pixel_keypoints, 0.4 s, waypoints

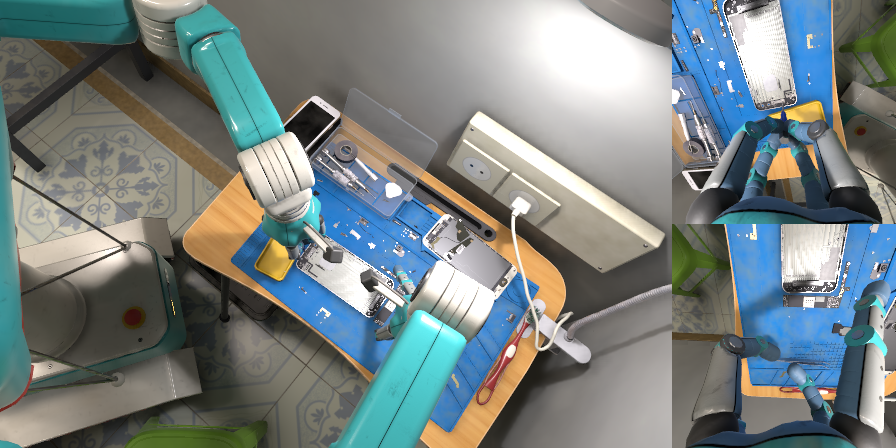R 109 159 700, -5 36 93, 99 -13 10, 16, tips 0 -15 111, 93 0 111, 0 14 111, -95 0 110. L -56 22 731, 5 39 92, -4 92 -38, 3, tips 0 8 123, 8 0 123, 0 -8 123, -9 0 124. Base. Camera 785, 5 -36 -93

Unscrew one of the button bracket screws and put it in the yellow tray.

R592639501559663500585658501i503500496m500500500r499500499 L451473500467528502457519497t500491495i484502490m499516490r517502489 B500500500
